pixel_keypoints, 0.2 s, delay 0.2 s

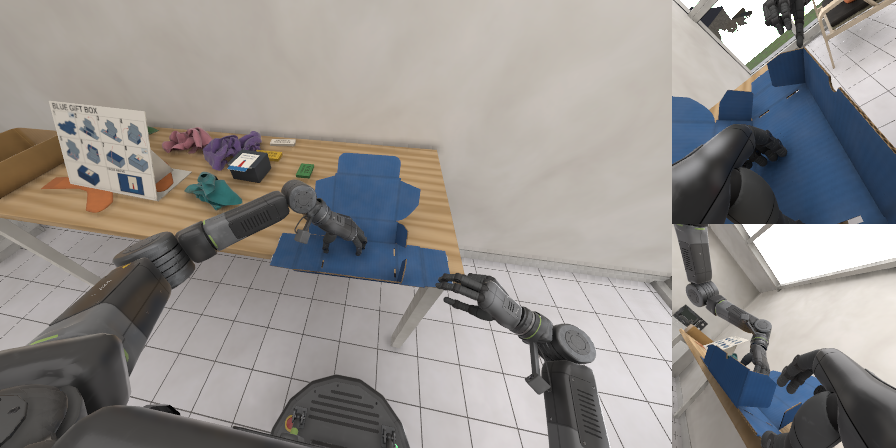R 262 162 535, -69 -5 72, -45 -75 -48, 51, tips 15 14 124, 24 80 125, 6 80 125, -10 41 66, -22 39 60. L 20 77 660, 2 67 74, -100 -2 4, 79, tips 14 1 125, 21 -92 126, 5 -94 125, -12 -95 122, -27 -94 107. Base. Head 10 45. Camera 1358, -1 -67 -74

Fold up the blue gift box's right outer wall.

R637674572590622559592603549t500500500i500500500m500500500r500500500l500500500 L505503520490542515518543518t501488501i500504500m499504500r500500500l500498499 B500500500 E499500
